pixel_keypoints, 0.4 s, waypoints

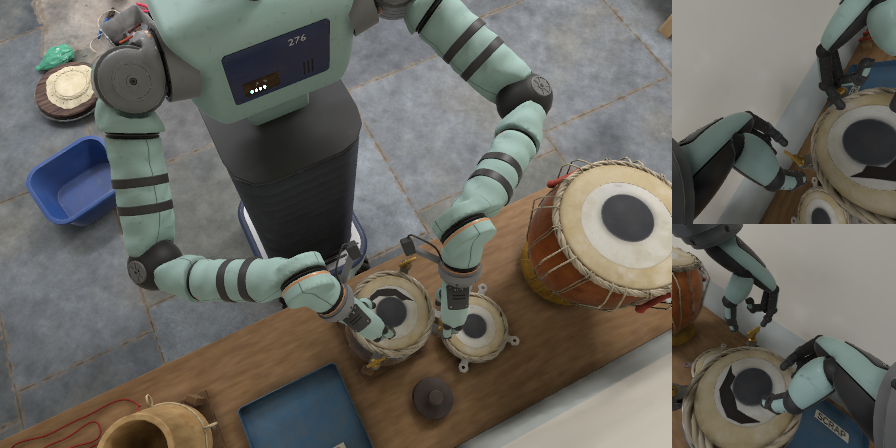R 80 166 819, 35 10 93, 58 76 -30, 25, tips 13 13 105, 13 66 106, 5 36 62. L 185 163 810, 0 37 93, -10 -93 36, 25, tips 12 -13 104, 13 -66 105, 6 -37 62. Base. Camera 1851, 0 -36 -93

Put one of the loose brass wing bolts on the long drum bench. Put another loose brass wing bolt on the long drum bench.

R486652515517615499527636505t500510499i500492499m500500500 L651610508611620498616653500t501496500i500505500m500500500 B500500500
